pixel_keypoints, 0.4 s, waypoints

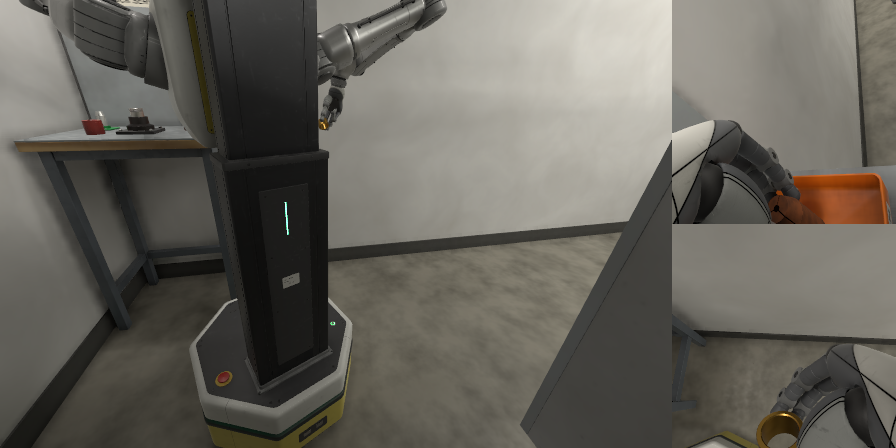R -53 -418 1101, -39 90 -19, 13 26 96, 33, tips 15 27 133, 26 75 135, 7 77 135, -11 47 60. L -603 -534 1151, -1 91 42, -70 29 -66, 23, tips 15 -30 134, 26 -69 136, 6 -69 136, -11 -63 131. Base. Camera 1022, 1 -90 -43

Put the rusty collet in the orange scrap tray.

R470292473457324480456332469t498533487i498483495m499481493r500500500 L358270509360318514367318505t502474491i497518494m500510496r500500500 B500500500
